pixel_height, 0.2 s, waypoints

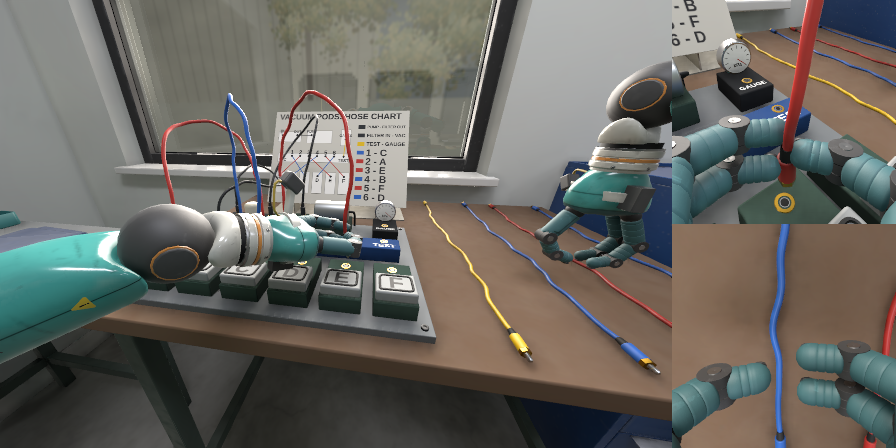R 383 199 307, 0 100 -1, 99 0 -14, 14, tips 0 -16 129, 12 15 131, -12 15 130. L 20 160 329, 74 27 62, 65 -3 -76, 2, tips 0 12 129, 12 -5 133, -12 -9 130. Base. Head 0 23. Camera 251, 0 39 92, 100 0 0

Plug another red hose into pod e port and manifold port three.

R573262052500500500501t500500500i500500500m500500500 L348235089500502508498t500489494i500511492m500509495
